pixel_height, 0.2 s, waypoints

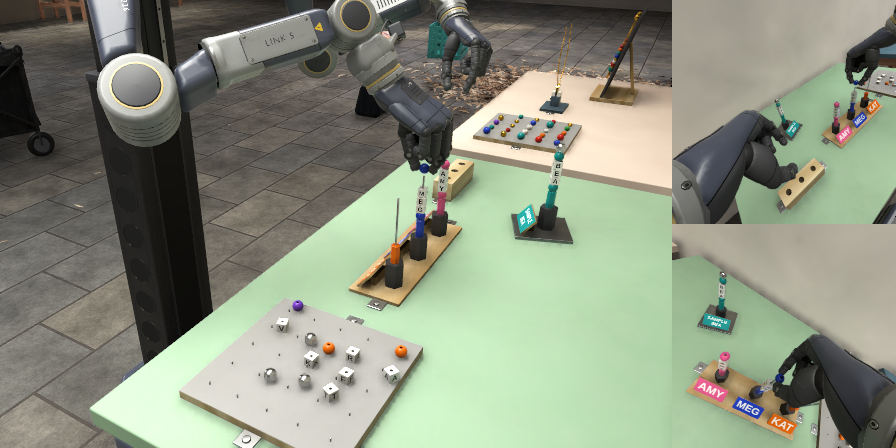R 137 327 816, 7 99 12, 86 0 -50, 5, tips 15 32 124, 16 60 125, 6 44 73, -10 41 65, -22 39 58. L 242 282 1130, -21 91 -36, -63 15 76, 18, tips 15 -23 124, 15 -71 126, 6 -43 74, -10 -40 66, -21 -39 59. Base. Camera 487, 0 47 88, 100 0 0

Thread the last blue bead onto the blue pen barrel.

R424166155500500500498t500501500i500499500m500499500r500500500l500500500 L457083205500500500499t500500500i500501499m500500500r500500500l500500500 B500500500
